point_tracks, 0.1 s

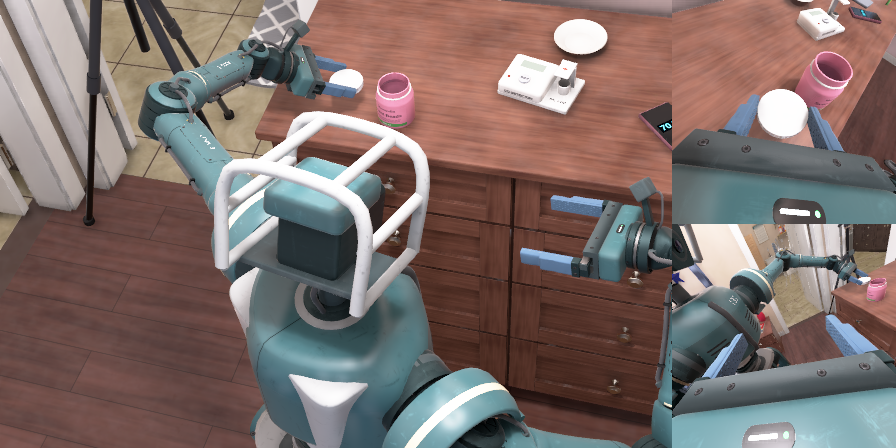R 292 8 1402, -85 -16 49, 48 -61 63, 110. L 17 -290 2022, 87 12 48, 25 73 -63, 67. Camera 1458, -12 -62 -77
0: (630.1, 243.4, 1.342)
1: (527.5, 257.9, 1.361)
2: (560.1, 200.7, 1.442)
10: (290.5, 67.4, 1.964)
11: (349.1, 92.8, 1.995)
12: (337.8, 65.3, 2.050)

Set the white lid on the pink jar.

0: (630.2, 243.4, 1.342)
1: (527.5, 257.9, 1.361)
2: (560.1, 200.7, 1.442)
10: (294.8, 50.7, 1.923)
11: (354.3, 76.2, 1.954)
12: (343.4, 50.1, 2.007)
